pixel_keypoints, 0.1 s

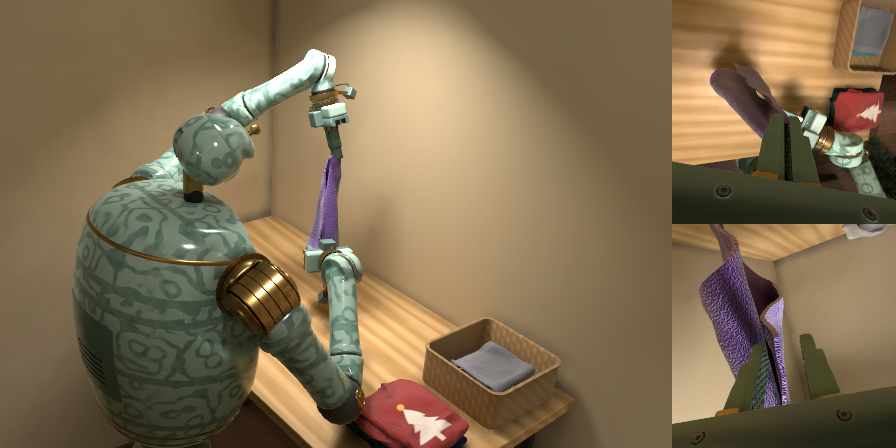R -46 64 1758, -28 -20 94, -96 6 -27, 30. L 2 -170 1732, 21 94 25, 47 13 -87, 3. Base. Camera 1041, 6 -91 -42

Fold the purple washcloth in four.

R493554504489535504470537504 L489322500501395502499394498 B500500500
